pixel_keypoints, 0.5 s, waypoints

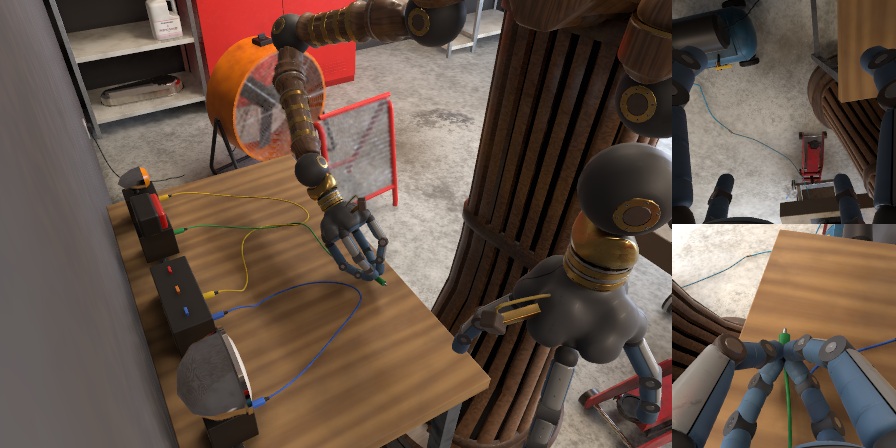R 88 112 1182, 52 85 -7, -82 52 26, 7, tips 0 -13 177, 12 0 176, 1 13 177, -13 -2 177. L 264 187 624, 2 77 64, -89 -28 36, 195, tips 0 110 179, 110 0 179, 0 -110 179, -110 0 179. Camera 898, -1 -77 -63

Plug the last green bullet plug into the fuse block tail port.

R482495528501560504495565505t500502499i498500498m498495498r505502497 L737625501
